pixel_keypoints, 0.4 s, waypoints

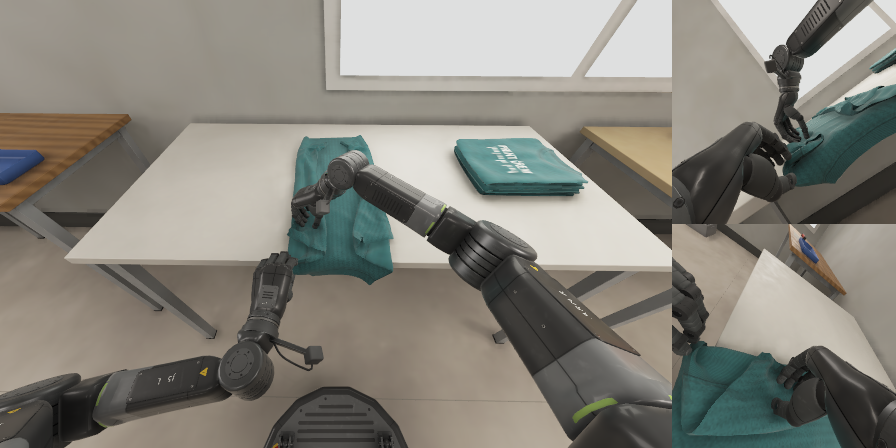R -77 -2 655, 0 67 75, -94 -26 23, 20, tips 15 29 124, 21 65 126, 4 64 126, -13 65 122, -27 67 109. L -105 111 552, 7 -10 99, -6 99 11, 19, tips 15 -30 124, 21 -64 126, 4 -64 125, -13 -65 122, -27 -67 109. Base. Head 0 42. Camera 1309, 0 -67 -75

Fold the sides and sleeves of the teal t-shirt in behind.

R468448501479501499465495502t500500500i500500500m499500499r500500500l500500500 L435593446453585457453555462t500501500i500500500m500499500r500500500l500500500 B500500500
